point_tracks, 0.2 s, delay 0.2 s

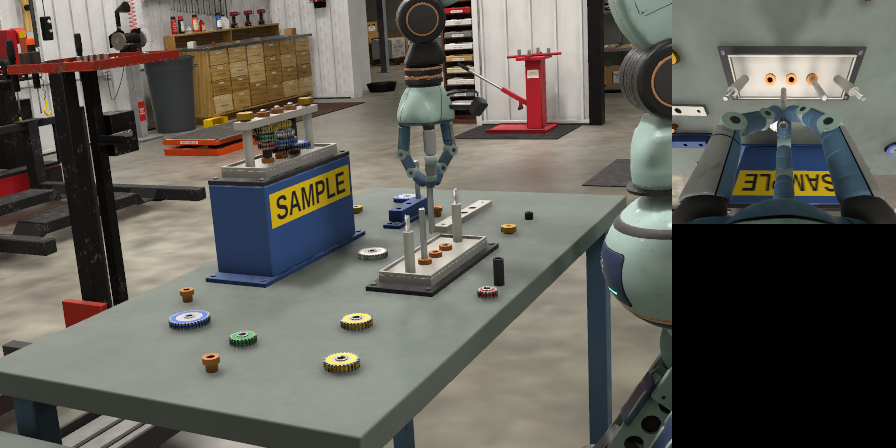R 150 -74 1513, 8 97 24, -86 19 -47, 4, tips 0 -10 146, 8 4 146, -9 6 146. Base. Camera 438, -8 -97 -23
0: (424.2, 102.5, 1.484)
1: (434.5, 175.9, 1.518)
2: (422.2, 178.4, 1.507)
3: (0.000, -0.010, 0.146)
4: (0.008, 0.004, 0.146)
5: (-0.009, 0.006, 0.146)
base: (0.000, 0.000, 0.000)

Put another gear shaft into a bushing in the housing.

0: (425.2, 103.9, 1.471)
1: (434.7, 178.3, 1.503)
2: (424.4, 180.3, 1.494)
3: (0.000, 0.001, 0.139)
4: (-0.006, -0.004, 0.137)
5: (0.005, -0.003, 0.137)
